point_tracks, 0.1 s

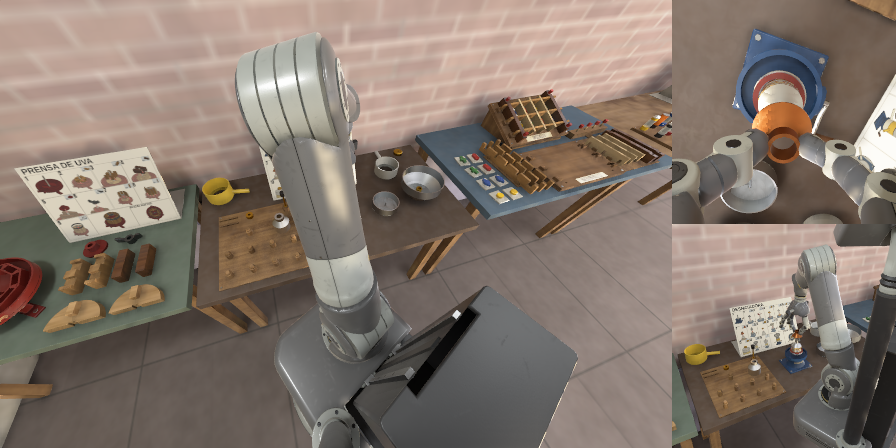R 11 -153 820, -1 57 82, -56 -69 46, 20, tips 0 -24 176, 30 94 176, 0 20 178, -30 94 176. Base. Camera 792, 0 -59 -80
0: (338.8, 154.3, 0.721)
1: (341.0, 184.5, 0.810)
2: (334.8, 177.8, 0.829)
3: (0.000, -0.024, 0.176)
4: (0.030, 0.094, 0.176)
5: (0.000, 0.020, 0.178)
6: (-0.030, 0.094, 0.176)
base: (0.000, 0.000, 0.000)

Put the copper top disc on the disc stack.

0: (338.9, 158.1, 0.732)
1: (339.8, 186.3, 0.825)
2: (335.9, 182.0, 0.837)
3: (0.000, -0.017, 0.173)
5: (0.000, 0.009, 0.174)
